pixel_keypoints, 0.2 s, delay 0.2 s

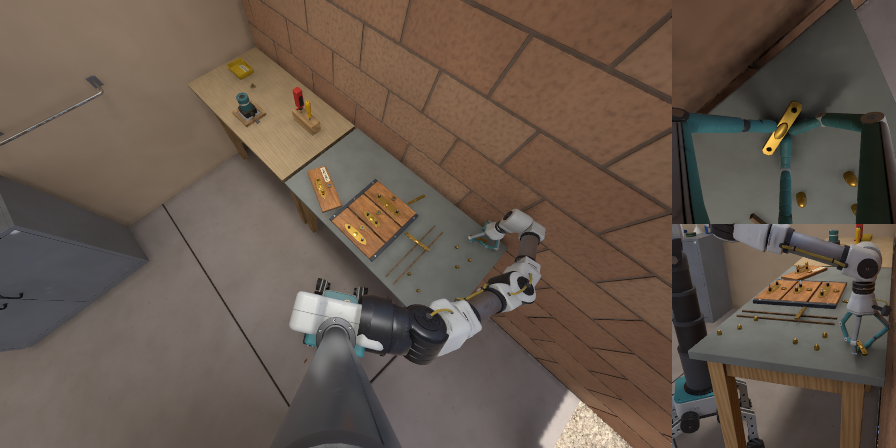R 740 90 1190, 1 36 93, -40 85 -33, 15, tips 0 -17 166, 9 8 166, -9 8 166. Base. Camera 1124, -1 -36 -93

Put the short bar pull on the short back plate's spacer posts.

R639508487627517486626521491t500508497i497496498m502495498 B500500500
